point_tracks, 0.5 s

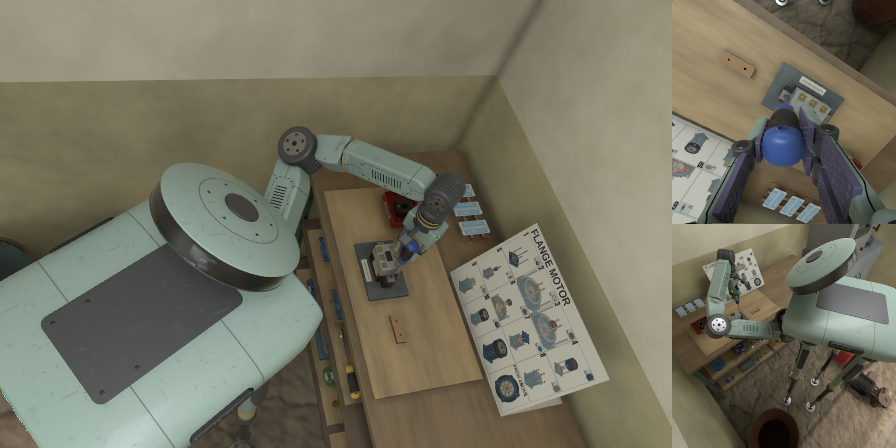R 182 63 1318, -19 52 84, -66 -70 28, 31. Base. Camera 1341, 19 -52 -83
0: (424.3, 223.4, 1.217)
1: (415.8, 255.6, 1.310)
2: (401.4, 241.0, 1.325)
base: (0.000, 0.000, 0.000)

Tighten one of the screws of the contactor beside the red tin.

0: (422.6, 222.8, 1.220)
1: (405.6, 254.7, 1.309)
2: (408.3, 240.8, 1.332)
